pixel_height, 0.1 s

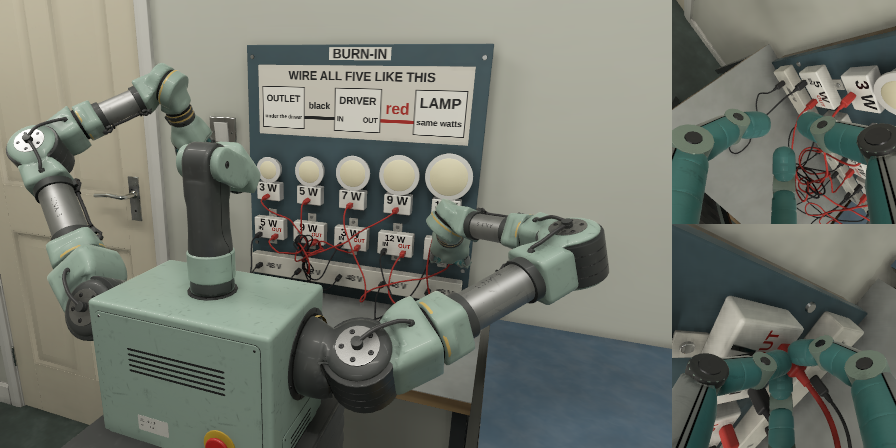R 294 405 1115, 24 61 76, -18 79 -58, 2, tips 0 -3 141, 12 5 145, -11 3 145. L -316 208 1181, 19 83 52, 28 -55 79, 23, tips 0 20 146, 17 -10 146, -16 -9 146. Base. Camera 583, 1 28 96, 100 -2 0

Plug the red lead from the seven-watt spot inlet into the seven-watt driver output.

R450257177500500500501t500504497i482491489m519492488 L207168375500500500501t500500500i500500500m500500500 B500500500
